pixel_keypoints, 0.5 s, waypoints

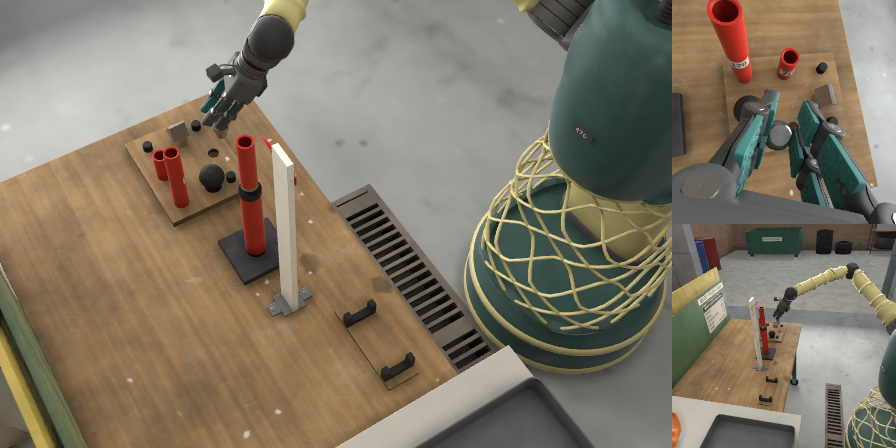R -246 -225 1815, -54 53 65, -15 -82 55, 23. Base. Camera 1577, 2 -56 -83

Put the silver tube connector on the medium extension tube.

R437232396412315396406305389 B500500500
